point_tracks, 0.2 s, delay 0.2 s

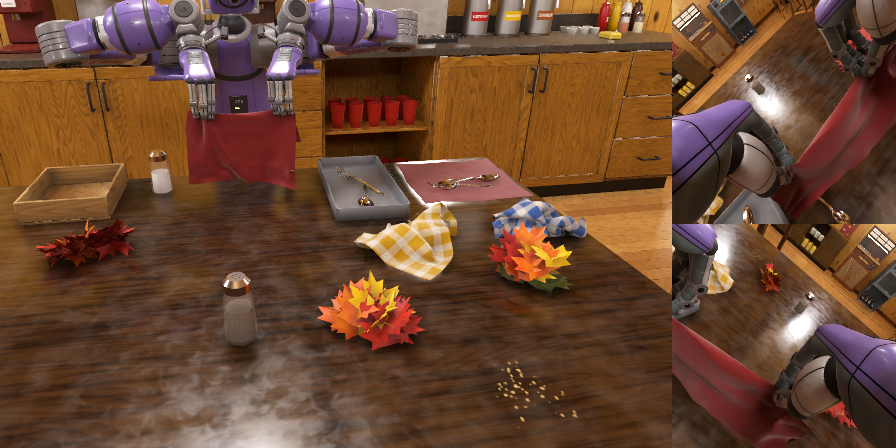R -289 -251 1186, 0 90 44, 31 42 -85, 0, tips 16 45 122, 19 57 126, 4 53 124, -12 50 122. L -131 -267 1219, 0 90 44, 16 -43 89, 0, tips 15 -45 121, 21 -57 125, 5 -55 124, -13 -54 122. Base. Camera 1258, 0 -90 -44
0: (201.3, 57.4, 1.132)
1: (207.0, 111.2, 1.194)
2: (207.9, 113.3, 1.177)
3: (0.016, 0.045, 0.122)
4: (0.019, 0.057, 0.126)
5: (0.004, 0.053, 0.124)
6: (-0.012, 0.050, 0.122)
10: (276.2, 55.0, 1.166)
11: (280.1, 107.5, 1.227)
12: (277.9, 109.6, 1.210)
13: (0.015, -0.045, 0.121)
14: (0.021, -0.057, 0.125)
15: (0.005, -0.055, 0.124)
16: (-0.013, -0.054, 0.122)
base: (0.000, 0.000, 0.000)

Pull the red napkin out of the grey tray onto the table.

0: (202.4, 71.3, 1.122)
1: (208.2, 124.9, 1.183)
2: (209.1, 127.2, 1.166)
3: (0.018, 0.063, 0.114)
4: (0.019, 0.041, 0.119)
5: (0.004, 0.047, 0.122)
6: (-0.012, 0.051, 0.122)
10: (278.1, 68.0, 1.155)
11: (281.9, 120.3, 1.216)
12: (279.7, 122.6, 1.198)
13: (0.018, -0.061, 0.114)
14: (0.021, -0.045, 0.120)
15: (0.004, -0.052, 0.122)
